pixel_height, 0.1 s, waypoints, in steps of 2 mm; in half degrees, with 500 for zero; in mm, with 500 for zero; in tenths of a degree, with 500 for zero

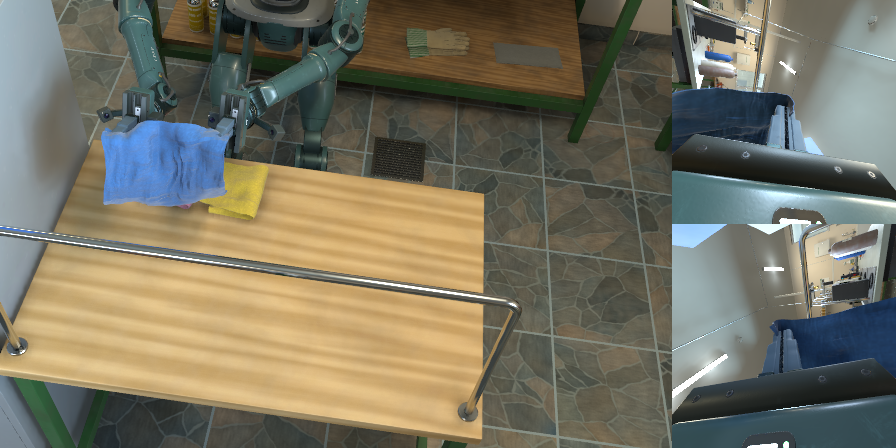R -321 1051 993, -18 -42 -89, -8 91 -42, 2. L -142 1051 1001, -20 -43 -88, 10 -90 42, 2. Base. Camera 2210, 6 79 61, 100 -7 0

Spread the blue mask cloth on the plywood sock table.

R117137578499500500499 L217138578500501500499 B495500501
